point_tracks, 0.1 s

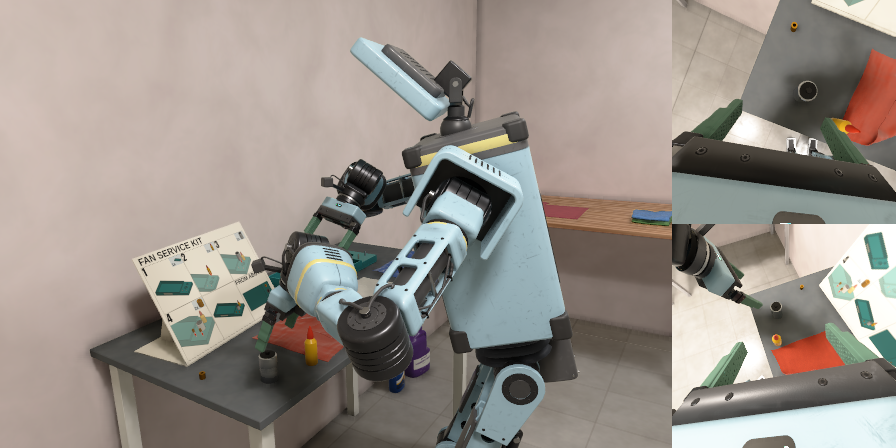R -37 55 1296, -52 83 -21, -69 -26 67, 110. L -126 232 1140, -34 86 39, 42 -23 88, 110. Base. Camera 635, -4 -97 -24
0: (345.5, 204.9, 1.322)
1: (338.5, 253.8, 1.253)
2: (302.4, 238.0, 1.340)
10: (292.9, 286.0, 1.094)
11: (290.7, 320.0, 1.197)
12: (258.9, 345.1, 1.083)
base: (0.000, 0.000, 0.000)

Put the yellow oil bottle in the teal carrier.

0: (353.0, 207.8, 1.333)
1: (349.5, 257.9, 1.270)
2: (315.4, 244.7, 1.365)
10: (292.9, 286.1, 1.094)
11: (290.7, 320.1, 1.197)
12: (258.9, 345.1, 1.083)
